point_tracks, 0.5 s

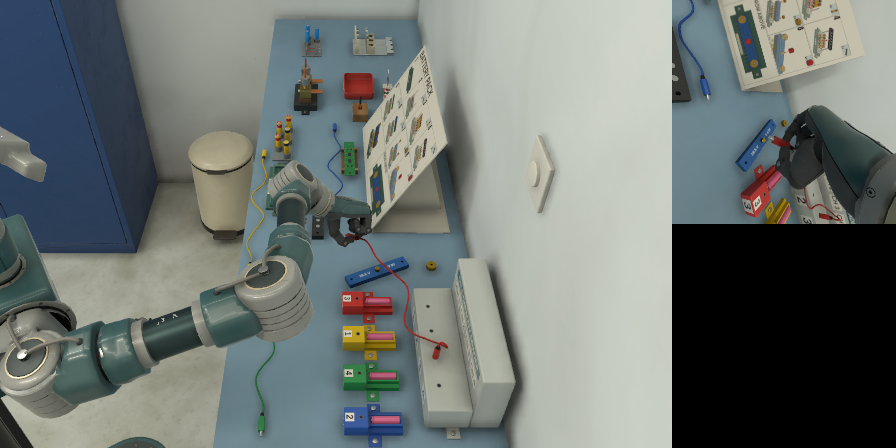R 43 39 1316, 26 85 46, 79 -47 40, 0, tips 17 38 104, 19 57 108, 6 45 63, -10 43 56, -22 41 51. Base. Camera 1040, 1 -72 -69
0: (340.9, 192.2, 1.260)
1: (351.9, 244.0, 1.312)
2: (359.3, 239.5, 1.320)
3: (0.017, 0.038, 0.104)
4: (0.019, 0.057, 0.108)
5: (0.006, 0.045, 0.063)
6: (-0.010, 0.043, 0.056)
7: (-0.022, 0.041, 0.051)
base: (0.000, 0.000, 0.000)

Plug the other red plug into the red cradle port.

0: (339.7, 204.2, 1.237)
1: (359.6, 261.1, 1.247)
2: (367.1, 256.8, 1.257)
3: (0.022, 0.063, 0.087)
4: (0.026, 0.030, 0.084)
5: (0.006, 0.044, 0.063)
7: (-0.021, 0.041, 0.051)
